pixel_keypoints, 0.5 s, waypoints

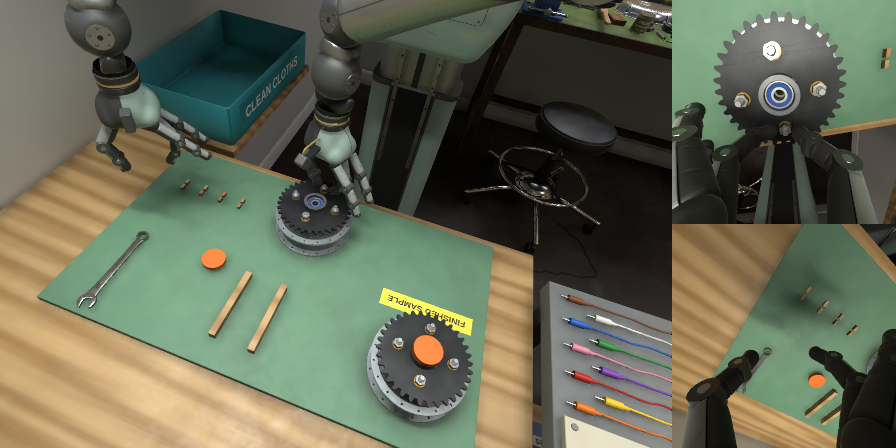R -340 -116 688, -10 64 76, 93 -21 29, 58, tips 0 -39 145, 23 103 129, 0 37 146, -23 101 131. L -21 -78 752, -9 64 76, -81 -50 32, 15, tips 0 18 144, 23 -90 139, 0 -15 146, -23 -90 139. Base. Camera 626, 10 -64 -76

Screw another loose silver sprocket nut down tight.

R292316501288409500337399501t500500500i500499500m500500500r500502498 L493365502481441489495437515t500500500i500488491m500500500r500487490 B499500500
